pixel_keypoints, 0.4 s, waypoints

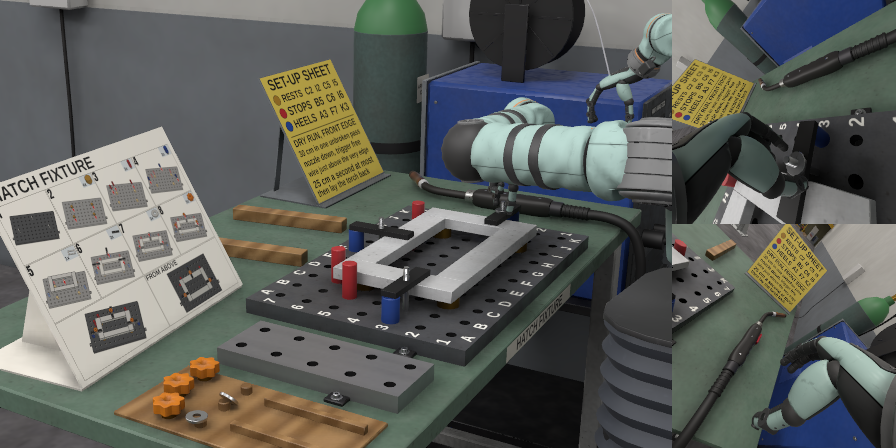R 544 -206 2006, 0 95 32, -74 -21 64, 64, tips 13 1 104, 18 78 105, 3 77 105. L 311 -37 1881, 0 95 31, 30 30 -90, 24, tips 12 -14 105, 12 -65 105, 5 -37 60. Base. Camera 623, 0 -95 -32

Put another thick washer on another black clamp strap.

R776254499790349500752340500t500499500i500500500m501500500 L668369498670466499660458497t500500500i500500500m500500502 B501500499
